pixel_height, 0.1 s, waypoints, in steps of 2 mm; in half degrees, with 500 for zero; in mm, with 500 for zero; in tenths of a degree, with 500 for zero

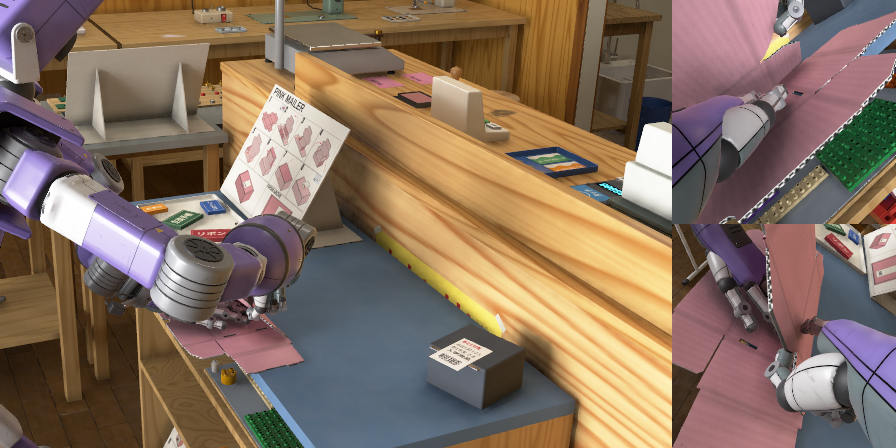R -97 830 1557, 4 99 -11, -31 12 94, 0, tips 38 75 93, 26 141 99, 6 38 67, -9 35 62. L -228 913 1642, 31 95 5, -93 32 -17, 30, tips 55 -104 74, 27 -144 97, 5 -154 101, -17 -144 98. Base. Camera 1670, 1 37 93, 100 -3 0

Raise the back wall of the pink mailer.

R267329419500497500501t498500497i512499499m500500500r500500500 L199347375499501505485t500501501i499502502m502510510r499502503 B500500500
